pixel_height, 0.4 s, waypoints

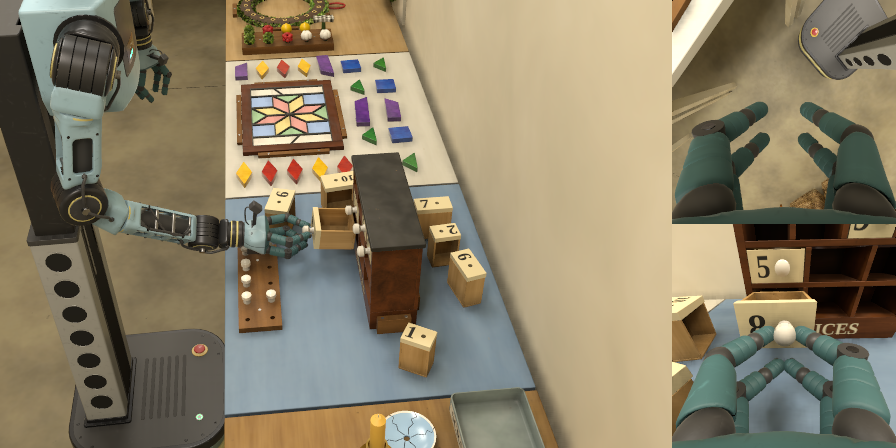R -76 1144 1332, 99 14 10, 10 1 -99, 15, tips 19 -15 131, 19 17 131, -19 7 128, -19 -7 128. L -497 1079 1854, 8 99 -6, -62 0 -78, 30, tips 19 23 131, 19 -23 131, -19 -23 131, -19 23 131. Base. Camera 1215, 0 64 77, 100 0 0

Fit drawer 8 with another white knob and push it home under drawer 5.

R309235070500500500486t500509497i498486495m500498499r500502499 L152091135500500500501t500500500i500500500m500500500r500500500 B500500500
